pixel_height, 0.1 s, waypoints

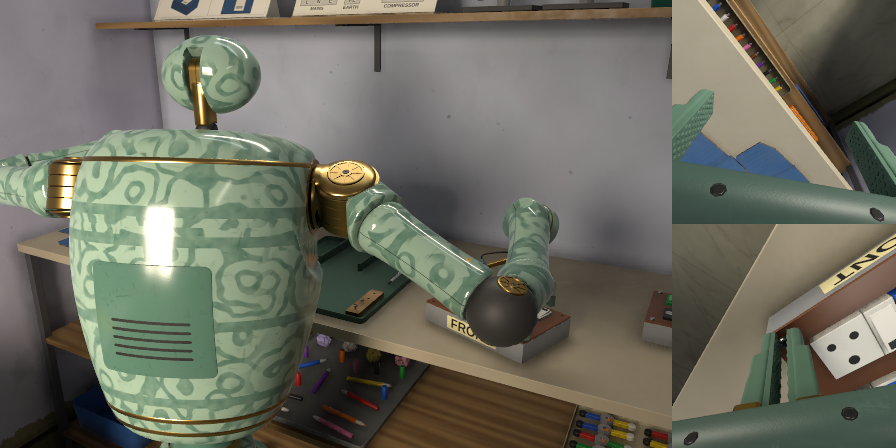R 330 535 974, 1 100 0, -29 0 96, 7. L -506 470 1371, 0 100 -1, -98 0 -19, 110. Base. Camera 595, -1 31 95, 100 2 0

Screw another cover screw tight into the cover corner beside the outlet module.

R521331060500492500493 L130233126500501500500 B500501500
